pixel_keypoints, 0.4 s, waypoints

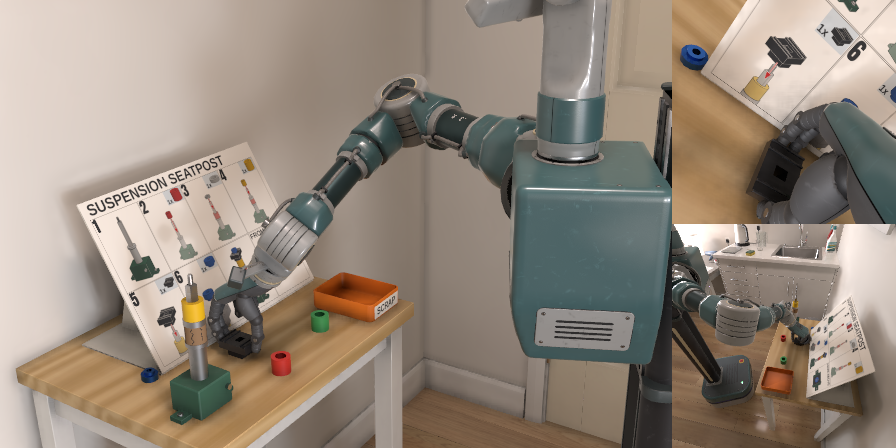R -162 192 1422, 4 93 37, -82 -18 54, 51, tips 15 11 124, 24 78 125, 7 78 125, -10 43 56, -22 42 51. Base. Camera 1469, -3 -93 -36

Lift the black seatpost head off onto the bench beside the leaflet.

R397574500421681498385661502t500494500i500507500m500507500r500498501l500500501
